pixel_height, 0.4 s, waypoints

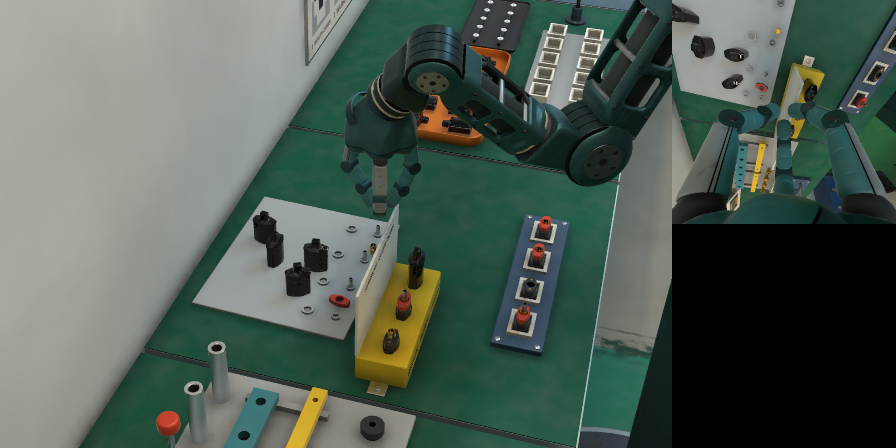R 57 804 1082, 1 100 0, 83 -1 -55, 13, tips 0 -14 152, 13 7 153, -13 7 153. Base. Camera 979, 0 62 79, 100 0 0

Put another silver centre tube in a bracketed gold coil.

R350224122500502501499i501500500m500500500 B500500500
